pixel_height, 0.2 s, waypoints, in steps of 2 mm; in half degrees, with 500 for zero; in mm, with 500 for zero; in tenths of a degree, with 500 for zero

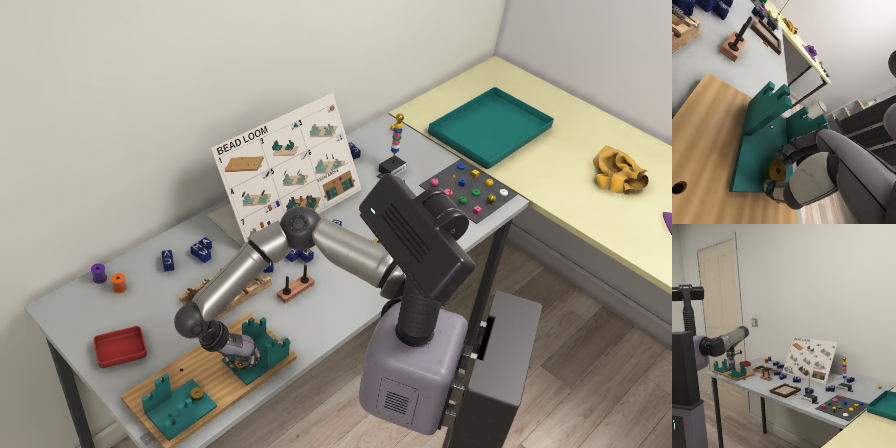R -123 1371 997, 0 100 0, 98 0 18, 21, tips 12 22 104, 20 55 106, 5 55 105, -8 34 55. Base. Camera 2210, 4 68 73, 100 -7 0

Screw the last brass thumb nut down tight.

R240362419500561500484t503523493i498487496m499492496r500500497 B500500500
